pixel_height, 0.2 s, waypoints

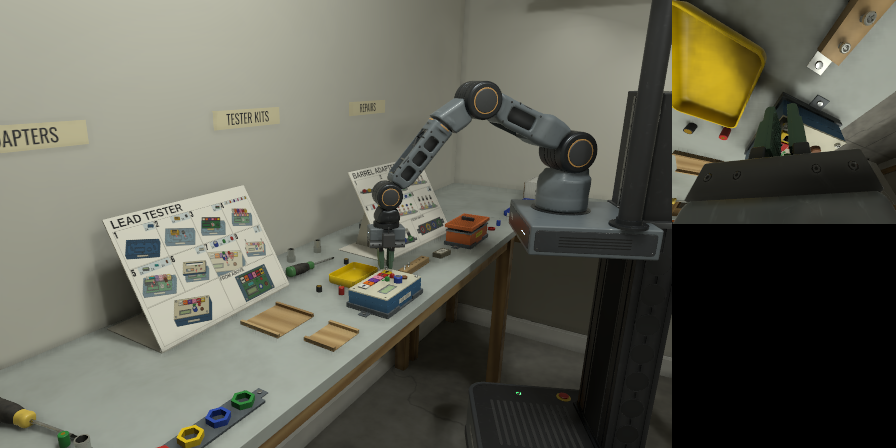R 131 478 1273, -1 100 -3, 100 1 8, 12. Base. Camera 540, 0 28 96, 100 1 0

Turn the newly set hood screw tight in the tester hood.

R382262062501447502488 B500500500
